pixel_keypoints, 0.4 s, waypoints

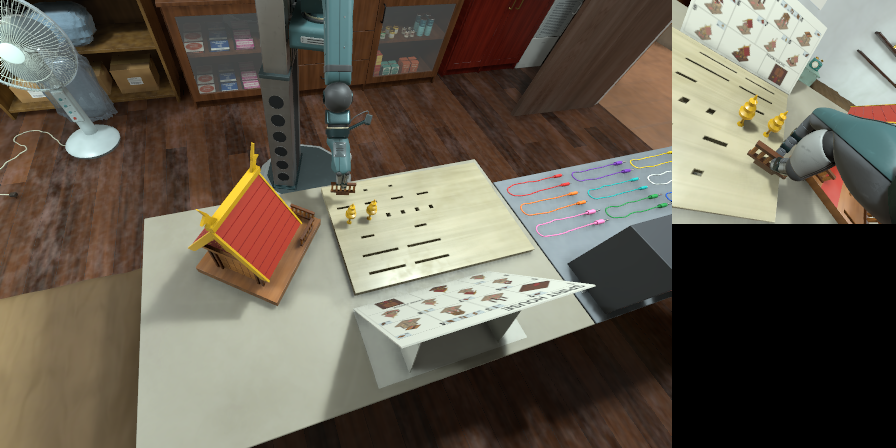R 21 -121 899, 3 54 84, -3 84 -54, 0, tips 15 38 124, 16 56 126, 7 45 63. Base. Camera 1588, 8 -54 -84

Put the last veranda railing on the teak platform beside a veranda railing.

R450393477458436478456444478t501509497i501491496m500500500 B500500500
